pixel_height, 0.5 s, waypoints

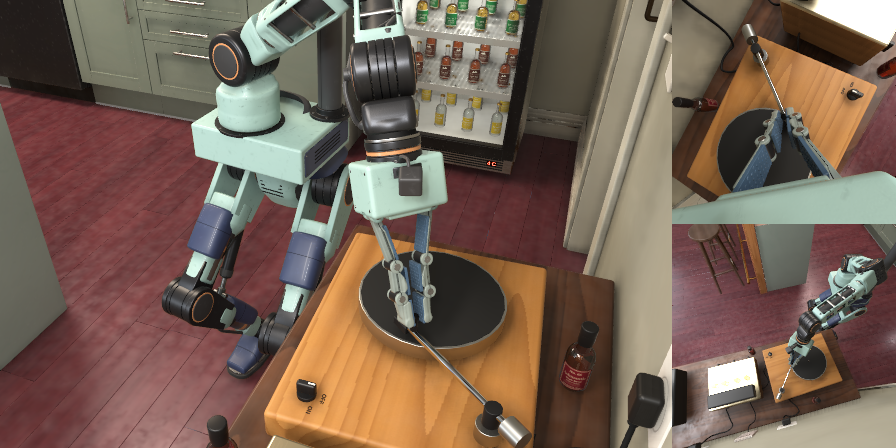R 95 511 560, 15 92 -37, -93 0 -37, 9. Camera 644, 0 57 82, 100 0 0

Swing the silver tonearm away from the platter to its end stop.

R395317132500488500497
